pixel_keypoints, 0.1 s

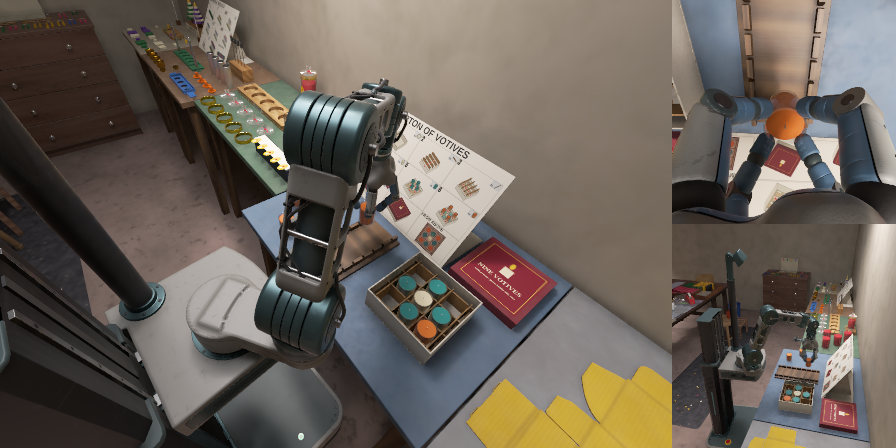R 87 -50 796, -4 68 73, 11 -73 68, 40, tips 0 -29 157, 31 0 157, 0 30 157, -28 0 157. Base. Camera 694, 4 -68 -73

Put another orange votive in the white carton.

R556432463547496472547478461t500512495i482500492m500481492r518500492 B500500500
